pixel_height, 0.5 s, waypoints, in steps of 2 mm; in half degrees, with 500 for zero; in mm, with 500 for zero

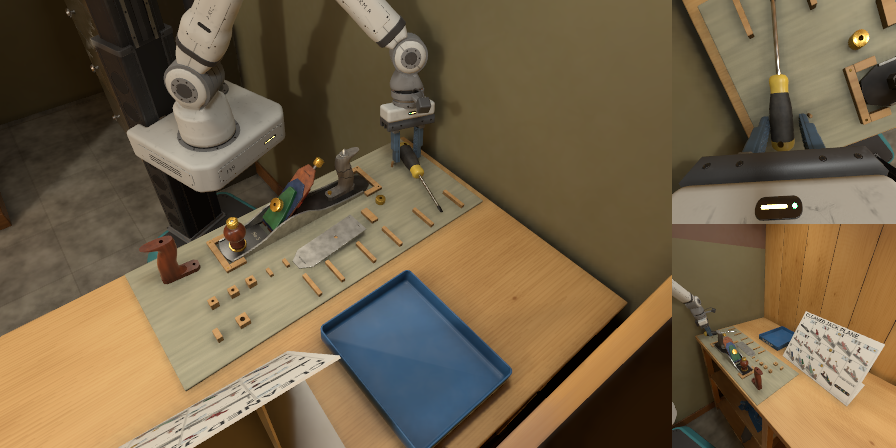R 169 663 796, 8 96 -25, -95 0 -32, 42. Camera 1510, 1 75 66, 100 -1 0

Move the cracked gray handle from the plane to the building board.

R394133458511542494500
